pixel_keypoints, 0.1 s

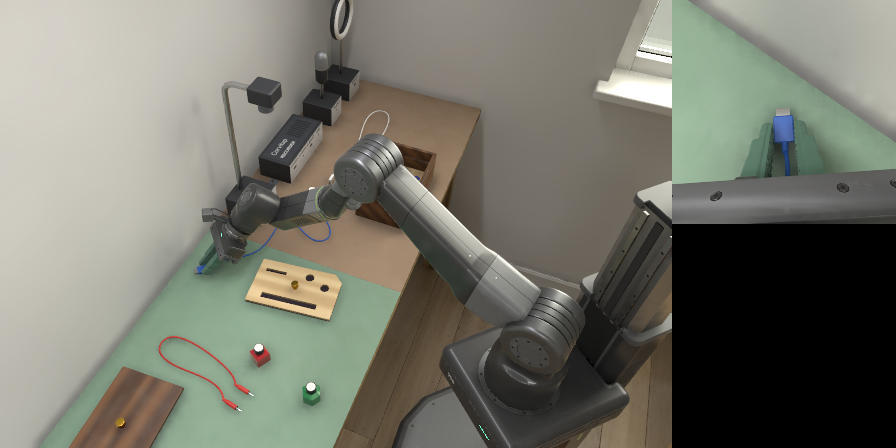R -320 103 1420, -62 68 39, -35 -69 63, 19. Base. Camera 1133, 0 -68 -74

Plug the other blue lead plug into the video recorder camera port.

R397508494371563496369550492
